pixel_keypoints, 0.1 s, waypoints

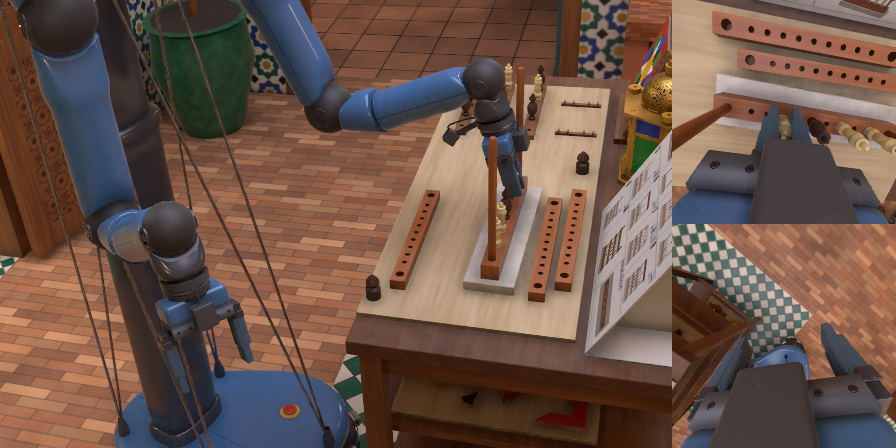R -178 210 1377, 24 92 32, -84 36 -41, 94. L 333 -69 1753, 33 83 46, -31 55 -77, 17. Base. Camera 1890, -8 -83 -55

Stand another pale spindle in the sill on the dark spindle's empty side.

R354603500412688500343738500 L662365501677452505679444498 B500500500
